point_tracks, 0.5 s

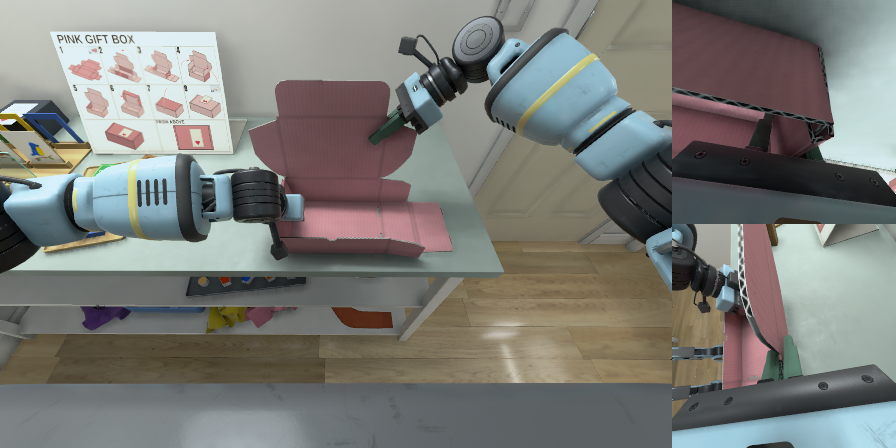R 80 -178 515, -71 45 54, 0 -77 64, 2. L -118 -22 590, 1 9 100, -100 0 1, 29. Base. Head 0 53. Camera 1285, 0 -60 -80
0: (428.1, 92.0, 0.450)
1: (375.1, 138.4, 0.508)
2: (374.0, 132.4, 0.522)
10: (270.7, 205.7, 0.470)
11: (273.5, 213.6, 0.590)
12: (294.5, 213.6, 0.589)
base: (0.000, 0.000, 0.000)
head: (-0.001, 0.925)

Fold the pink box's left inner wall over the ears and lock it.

0: (427.3, 94.9, 0.455)
1: (375.2, 140.6, 0.514)
2: (374.1, 135.2, 0.527)
10: (269.8, 205.5, 0.472)
11: (278.4, 213.6, 0.591)
12: (287.0, 213.5, 0.591)
